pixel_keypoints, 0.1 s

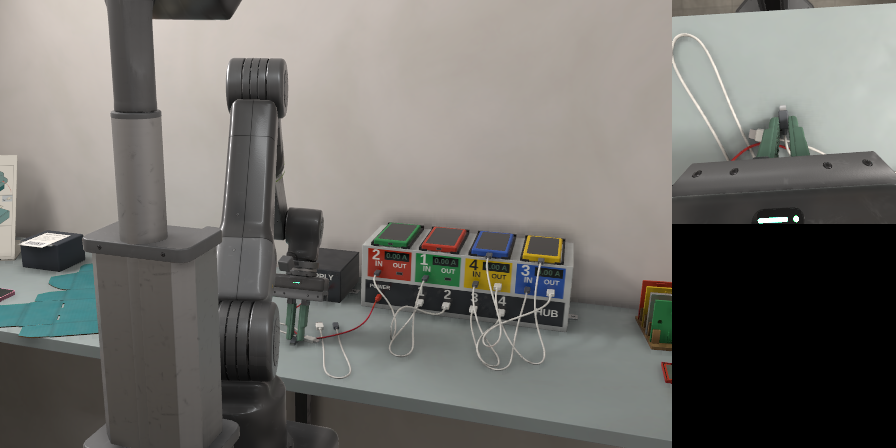R -83 227 1505, -9 99 -6, -97 -8 25, 11. Base. Camera 641, 1 -96 -27

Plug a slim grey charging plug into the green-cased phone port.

R465559496463647496454645495 B500500500
